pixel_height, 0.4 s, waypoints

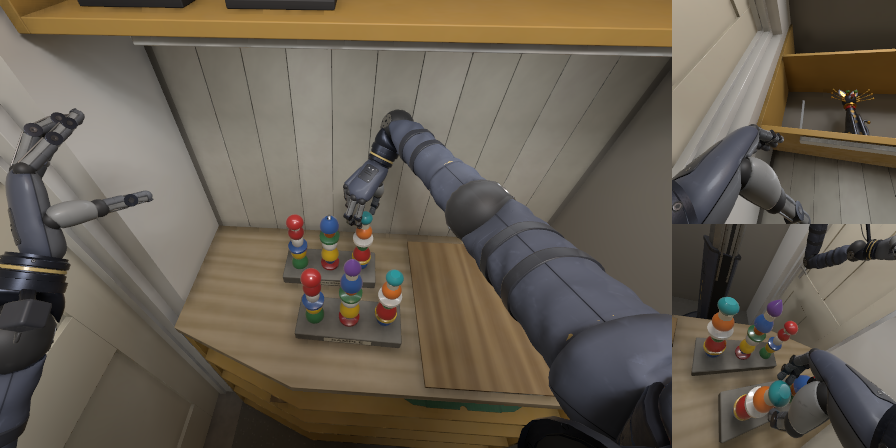R 71 541 526, 0 100 0, -71 0 -71, 42, tips 15 18 124, 24 75 126, 6 76 125, -10 40 66, -21 39 60. L -293 233 327, 49 3 87, 48 82 -30, 96, tips 15 12 123, 21 -106 124, 4 -106 125, -13 -107 122, -28 -104 102. Camera 787, 0 73 68, 100 0 0

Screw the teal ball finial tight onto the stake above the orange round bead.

R364216245500495500499t500500500i500499500m500500500r500500500l500500500 L109160554500500500500
